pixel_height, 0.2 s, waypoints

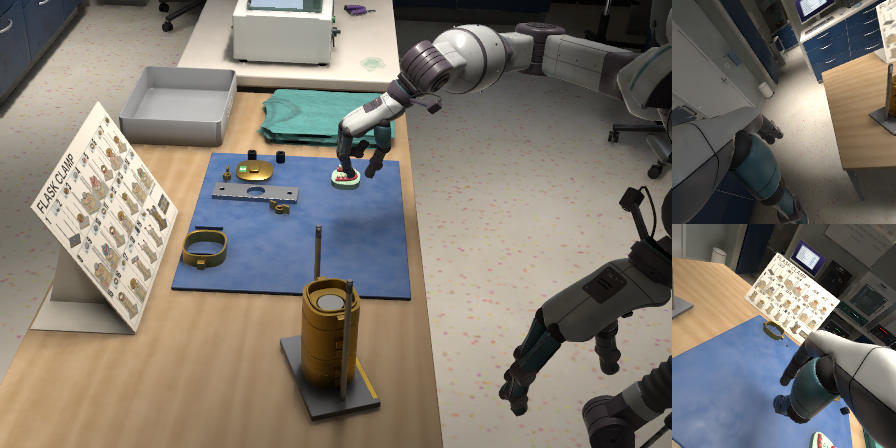R 84 860 1546, -5 100 0, -99 -5 -13, 8, tips 21 37 153, 24 76 154, 9 54 92. L 302 697 757, -1 100 0, 91 1 40, 119, tips 22 14 152, 30 -130 154, 6 -130 154. Base. Camera 1019, 2 54 84, 100 -4 0

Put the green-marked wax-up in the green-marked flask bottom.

R355161147499503501501t500501500i500501500m500500501 L562376322500500500500 B500500500
